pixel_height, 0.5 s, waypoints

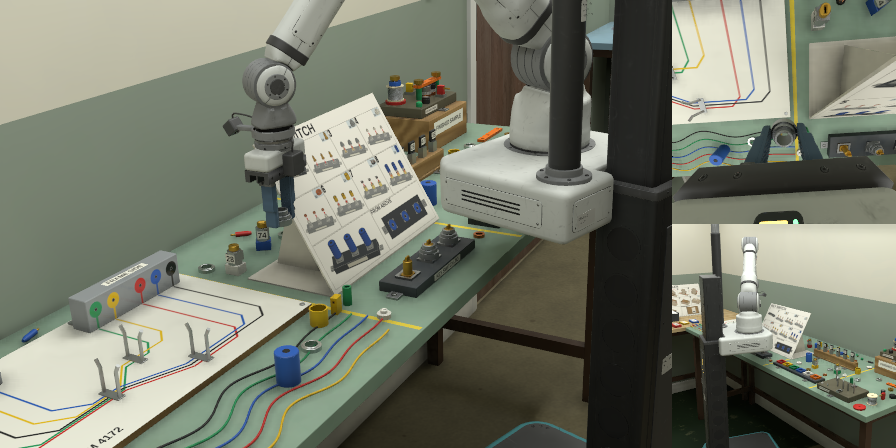R -122 512 1415, 0 100 0, 51 0 86, 36. Base. Camera 683, -2 35 94, 100 6 0

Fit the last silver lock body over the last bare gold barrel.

R390233107499502499490 B500500500
